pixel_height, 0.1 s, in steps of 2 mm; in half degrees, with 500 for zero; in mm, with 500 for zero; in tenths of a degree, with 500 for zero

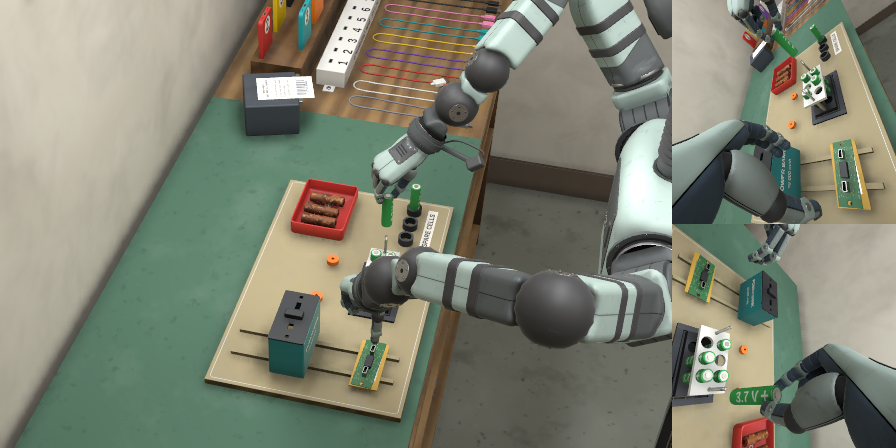R 110 1198 1424, -14 97 22, -86 0 -52, 6, tips 12 26 104, 13 53 105, 6 37 54, -8 36 49. L 70 1238 1177, 0 100 0, 37 0 -93, 60, tips 12 -3 105, 20 -75 105, 5 -76 105, -9 -34 55. Base. Camera 2236, 1 66 75, 100 -2 0

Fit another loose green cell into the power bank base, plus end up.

R378211518500499501494t500505499i501496499m500499500r500499501 L365319499500500500501t500500500i500500500m500500500r500500500 B500500500
